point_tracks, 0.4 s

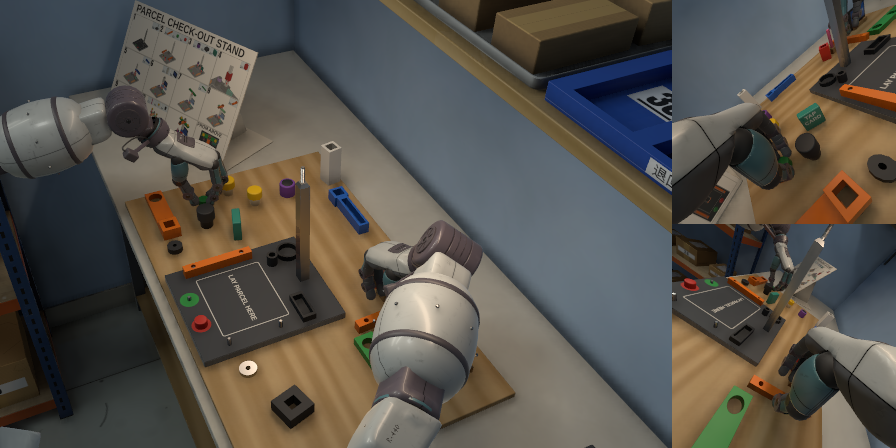R 86 141 1359, -6 72 69, -48 -62 62, 33, tips 21 32 153, 30 85 154, 5 84 155. L -291 -59 1601, 3 75 66, -98 14 -12, 13, tips 22 -41 154, 30 -73 154, 6 -74 155. Base. Camera 1057, 3 -76 -65
0: (388.8, 254.3, 1.277)
1: (389.3, 309.3, 1.343)
2: (374.5, 289.7, 1.375)
3: (0.021, 0.032, 0.153)
4: (0.030, 0.085, 0.154)
5: (0.005, 0.084, 0.155)
10: (193.1, 150.8, 1.522)
11: (194.0, 196.8, 1.599)
12: (209.0, 194.7, 1.604)
13: (0.022, -0.041, 0.154)
14: (0.030, -0.073, 0.154)
15: (0.006, -0.074, 0.155)
base: (0.000, 0.000, 0.000)

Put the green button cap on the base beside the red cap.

0: (388.8, 254.5, 1.276)
1: (389.4, 309.6, 1.343)
2: (374.5, 289.9, 1.375)
3: (0.022, 0.032, 0.153)
10: (188.0, 147.3, 1.440)
11: (191.9, 195.4, 1.518)
12: (201.7, 195.4, 1.518)
13: (0.023, -0.054, 0.150)
14: (0.030, -0.066, 0.152)
15: (0.006, -0.069, 0.153)
